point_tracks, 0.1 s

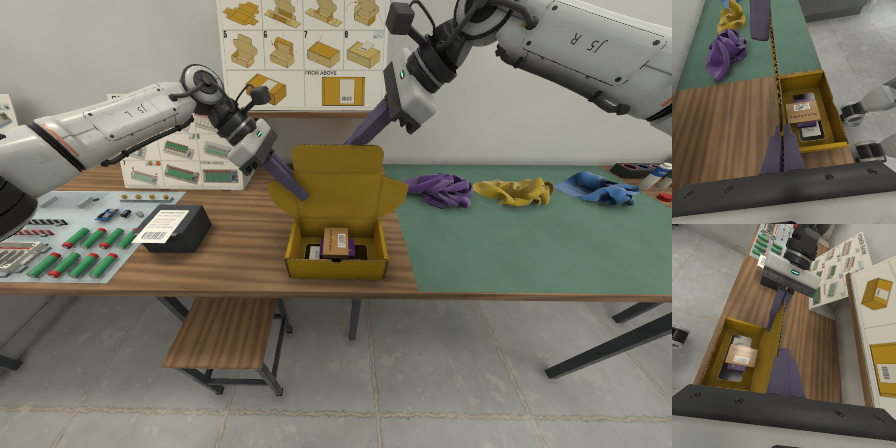R 29 -155 453, -58 38 72, 2 -88 48, 0. L -77 -71 522, 59 60 54, -2 68 -73, 2. Base. Head 0 43. Camera 451, 0 -73 -68
0: (395.8, 99.6, 0.367)
1: (349.6, 149.4, 0.448)
2: (349.5, 142.4, 0.457)
10: (262.2, 152.7, 0.457)
11: (301.2, 195.1, 0.514)
12: (302.4, 189.5, 0.530)
base: (0.000, 0.000, 0.000)
head: (-0.001, 0.750)

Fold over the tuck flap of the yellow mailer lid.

0: (398.2, 105.3, 0.351)
1: (349.9, 156.0, 0.432)
2: (349.7, 148.5, 0.442)
10: (261.9, 152.5, 0.457)
11: (300.9, 194.7, 0.515)
12: (302.0, 189.6, 0.530)
